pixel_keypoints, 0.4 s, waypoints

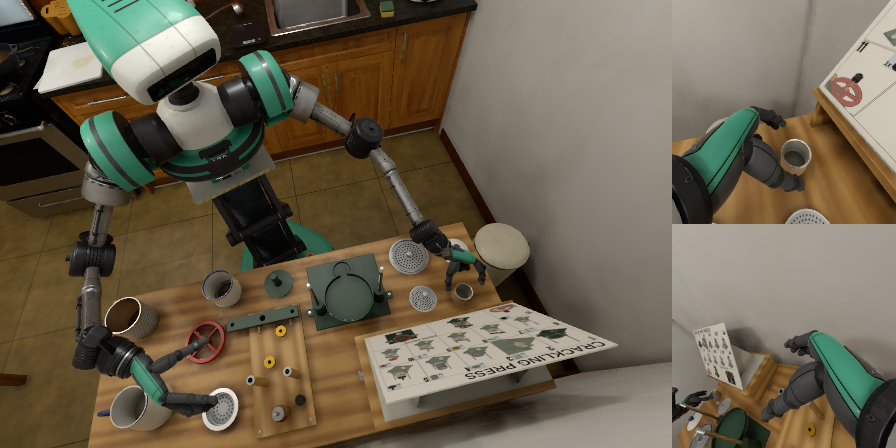R -262 297 617, 88 -9 46, 34 80 -50, 96, tips 15 -12 123, 21 106 124, 4 106 125, -13 107 122, -28 104 102. L 389 180 919, 19 91 37, -97 22 -4, 89, tips 15 5 124, 23 -97 125, 6 -102 125, -10 -40 66, -22 -39 59. Base. Camera 1762, -9 -50 -86

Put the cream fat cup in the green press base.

R302746500368675500375763501 L623547516610602515639592515t500492500i500508500m500512500r500500500l500500500 B500500500
